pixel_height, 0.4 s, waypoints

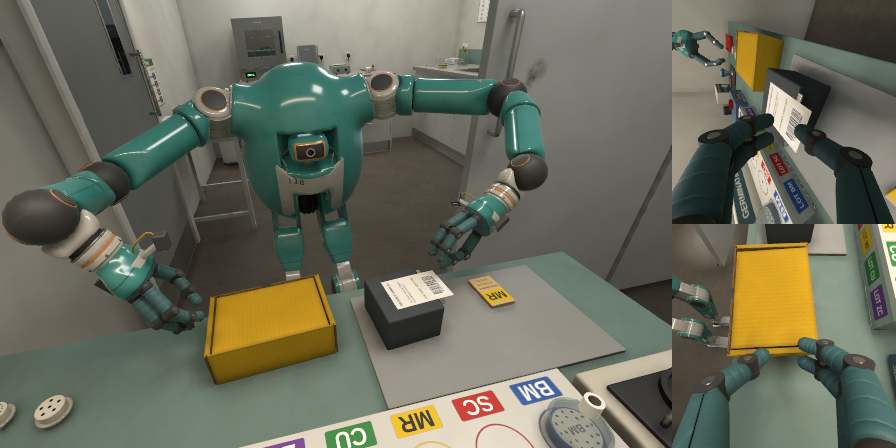R -259 372 379, 53 84 12, 26 -3 -96, 30, tips 0 -25 146, 12 23 146, -12 23 147. L 189 377 497, -74 56 -38, 47 83 31, 22, tips 0 20 145, 12 -19 146, -12 -18 146. Base. Camera 504, -3 51 86, 100 5 0

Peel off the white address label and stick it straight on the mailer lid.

R181303135488477498499t500500500i500500500m500500500 L453274095491524504501t500500500i500499500m500500500 B500500500
